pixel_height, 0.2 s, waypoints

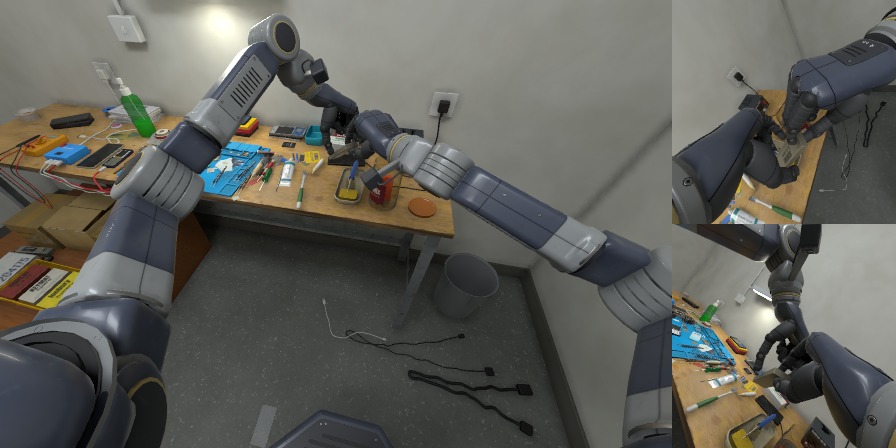R 32 295 519, -39 69 61, -35 -72 60, 1, tips 15 34 124, 16 56 125, 6 45 62, -10 42 56, -22 42 51. L 14 311 545, 7 99 -13, -85 -1 -53, 30, tips 15 -16 124, 15 -78 126, 7 -43 73, -10 -41 63, -22 -39 56. Camera 547, 0 73 69, 100 0 0

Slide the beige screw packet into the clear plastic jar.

R354141254493504498499t502515495i503484493m500500500r499501499l500500500 L338141242500500500501t500500500i500499500m500499502r500499501l500500502
